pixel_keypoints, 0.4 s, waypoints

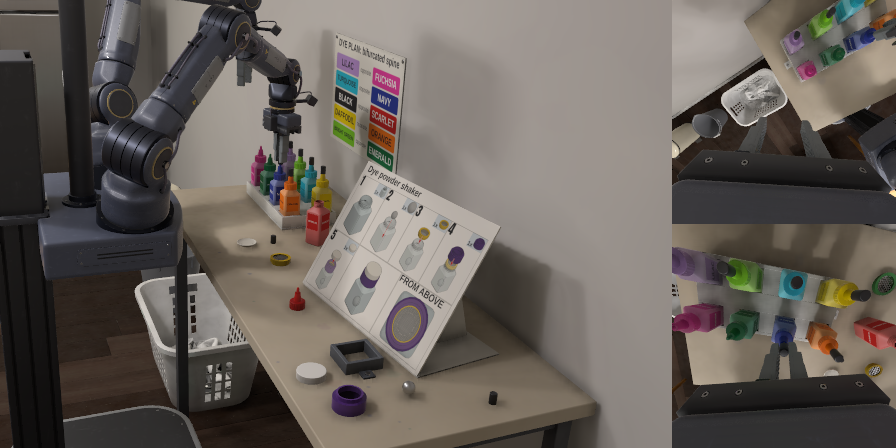R -144 -175 2066, -6 93 35, 61 31 -73, 12. L -258 -405 2227, -6 93 35, -21 33 -92, 49. Base. Camera 1582, 6 -93 -36

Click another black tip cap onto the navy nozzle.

R446336501442401499446404503 L409220500404287500412281500 B500500500
